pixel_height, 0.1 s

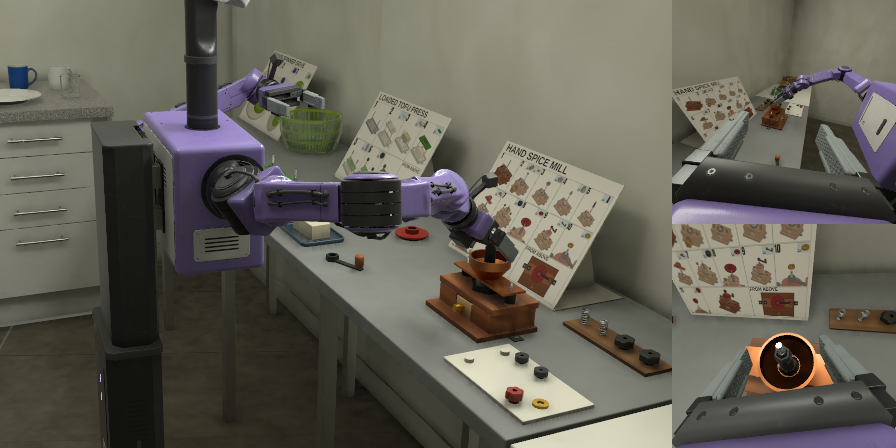R 335 627 1730, 57 66 49, 65 0 -76, 94. L -65 440 2166, 63 7 -77, -78 7 -63, 94. Base. Camera 784, 1 32 95, 100 -3 0

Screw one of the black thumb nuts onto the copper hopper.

R486244167495489506500 L302105344 B500500500
